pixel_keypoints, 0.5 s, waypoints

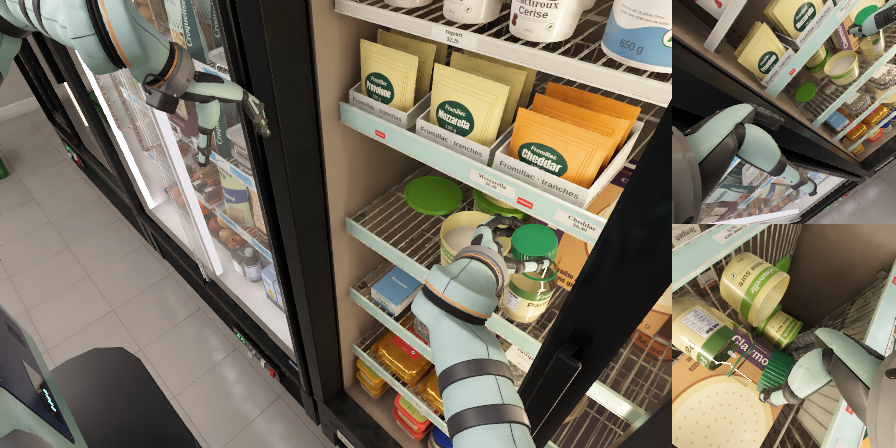R 268 30 598, 95 -2 31, -25 -64 73, 51, tips 13 6 104, 17 69 105, 3 69 105. L -139 -110 588, 5 72 69, -72 51 -48, 81, tips 13 10 103, 18 -89 104, 3 -89 105. Camera 1660, -5 -72 -69

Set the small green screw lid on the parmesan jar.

R623539512708553519685513500t501522497i500486498m500492499 L377250500
